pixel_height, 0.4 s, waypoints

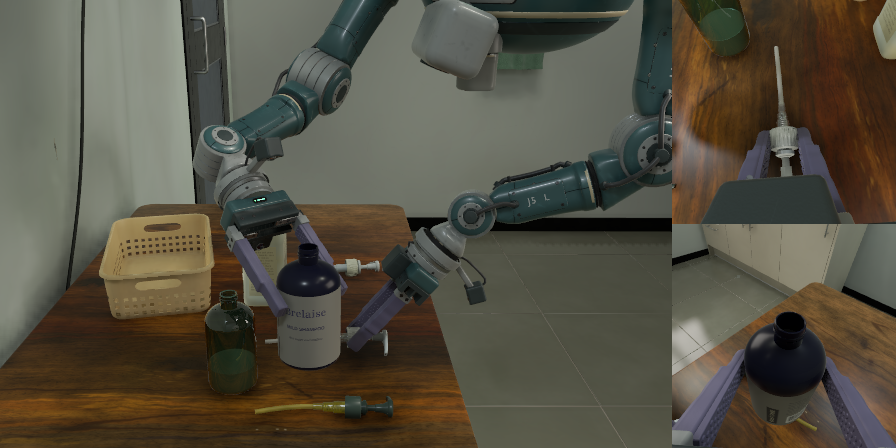R -30 328 660, 51 53 -67, -79 0 -61, 70. L 29 455 792, -64 77 -2, -4 -1 100, 26. Camera 482, 0 35 94, 100 0 0

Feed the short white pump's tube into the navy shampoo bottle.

R307293154500500500490 L394312079513491499474
